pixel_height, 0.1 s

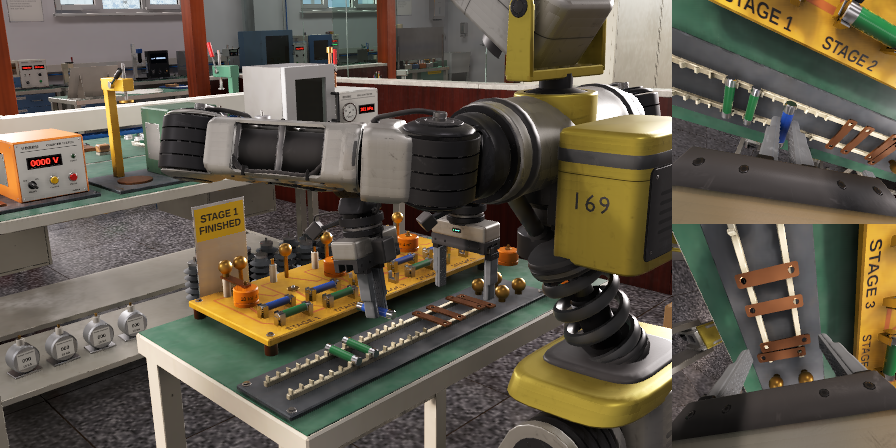R 211 440 1162, 0 100 0, -69 0 72, 92. L 49 424 1032, 14 98 -11, 63 0 78, 12. Base. Camera 483, -1 27 96, 100 3 0

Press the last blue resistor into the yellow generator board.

R463288037500500500500 L375307059500500500488 B500500500
